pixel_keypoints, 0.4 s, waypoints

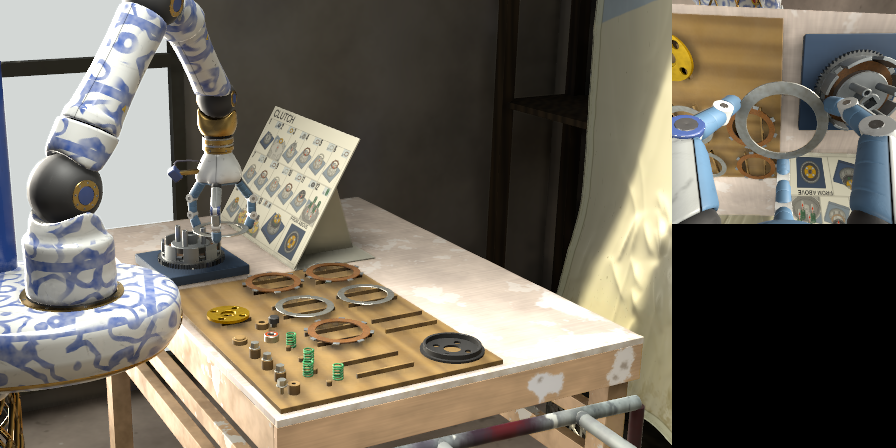R -225 4 2028, 0 96 28, 1 -28 96, 102, tips 0 -61 147, 50 28 146, -51 28 147. Base. Camera 708, 1 -96 -29

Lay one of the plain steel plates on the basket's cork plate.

R359399536358496540364475531t500502500i496497500m504498500 B500500500
